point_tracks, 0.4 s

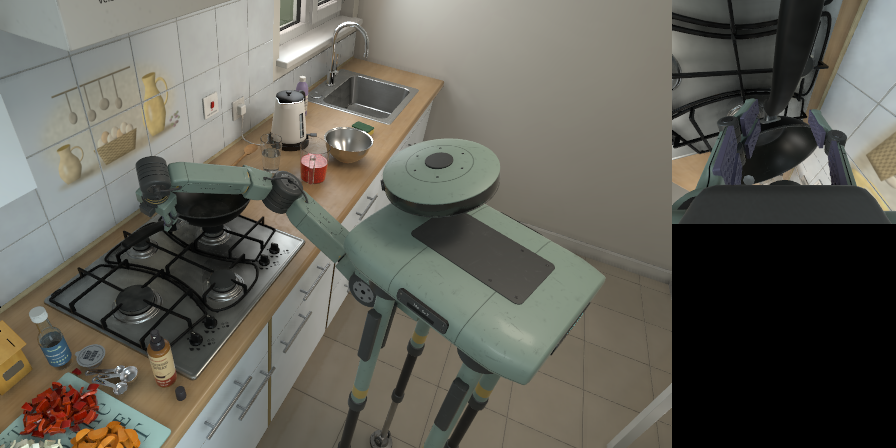R -492 -23 1249, -29 36 89, -84 -53 -6, 60. Base. Camera 1934, 10 -77 -63
0: (155.6, 197.0, 1.143)
1: (170.6, 222.4, 1.251)
2: (145.7, 207.0, 1.246)
base: (0.000, 0.000, 0.000)

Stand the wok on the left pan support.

0: (145.5, 202.6, 1.159)
1: (170.3, 225.5, 1.268)
2: (146.2, 212.6, 1.275)
